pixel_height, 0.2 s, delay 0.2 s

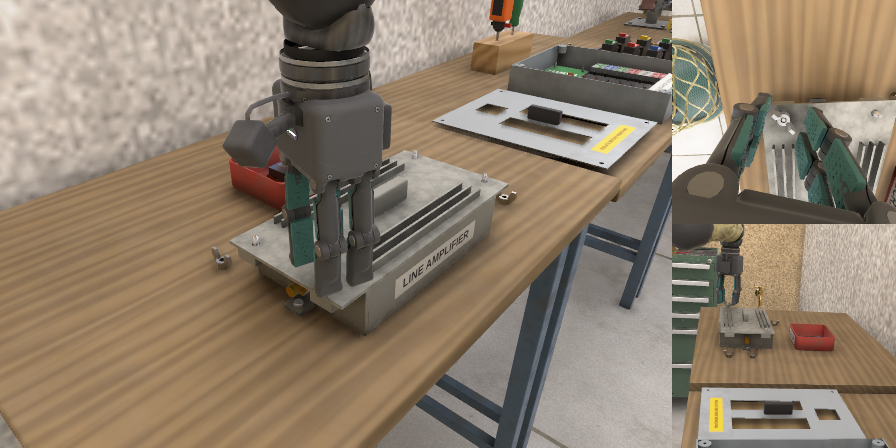R -9 259 372, 0 100 -1, -47 1 88, 38. Camera 352, -1 52 85, 100 1 0

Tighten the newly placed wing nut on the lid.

R329255091500406501462
